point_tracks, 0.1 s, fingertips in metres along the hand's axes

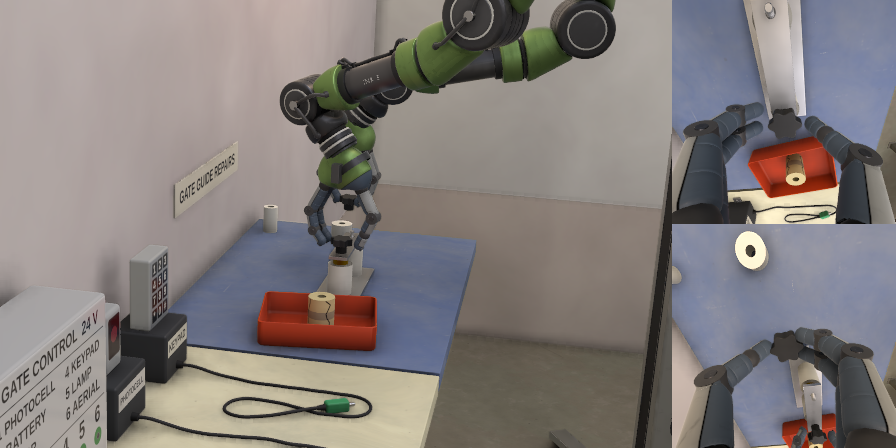R 23 -52 2077, -4 96 28, 97 11 -23, 25, tips 0 -21 144, 12 20 146, -12 22 146. L 9 23 1857, -5 96 27, 91 16 -38, 46, tips 0 32 146, 12 -30 146, -12 -31 146. Base. Camera 633, 4 -96 -27
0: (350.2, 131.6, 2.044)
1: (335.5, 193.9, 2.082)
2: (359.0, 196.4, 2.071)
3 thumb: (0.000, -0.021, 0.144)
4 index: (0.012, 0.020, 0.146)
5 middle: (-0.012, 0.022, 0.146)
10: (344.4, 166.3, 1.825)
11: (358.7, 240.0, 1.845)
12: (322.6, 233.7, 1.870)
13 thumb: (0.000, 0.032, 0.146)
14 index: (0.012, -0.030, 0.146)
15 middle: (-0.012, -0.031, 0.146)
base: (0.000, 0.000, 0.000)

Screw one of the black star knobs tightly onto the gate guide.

0: (350.2, 131.5, 2.043)
1: (339.4, 194.3, 2.080)
2: (355.1, 195.9, 2.073)
3 thumb: (0.000, -0.001, 0.136)
4 index: (0.012, 0.003, 0.139)
5 middle: (-0.012, 0.003, 0.139)
10: (344.2, 166.3, 1.824)
11: (360.2, 236.7, 1.863)
12: (321.5, 237.1, 1.851)
